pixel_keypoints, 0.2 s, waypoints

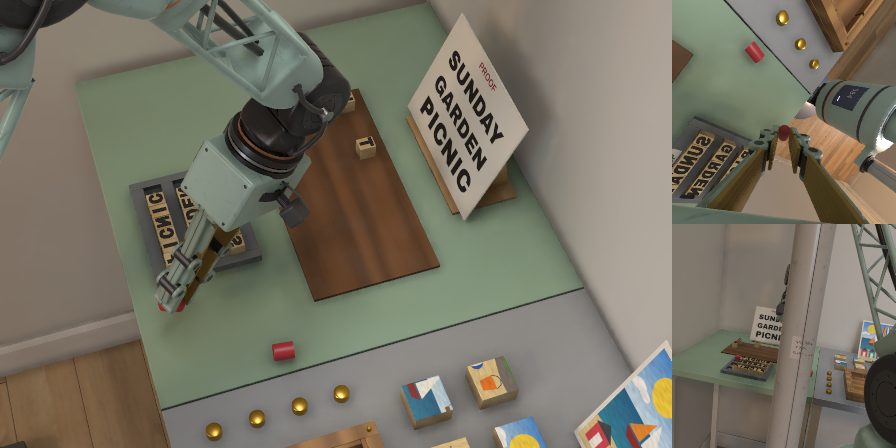R -196 80 1404, -46 69 56, -53 29 -79, 20. Camera 1274, 1 -58 -81

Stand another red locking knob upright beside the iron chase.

R352461526356585507337594516
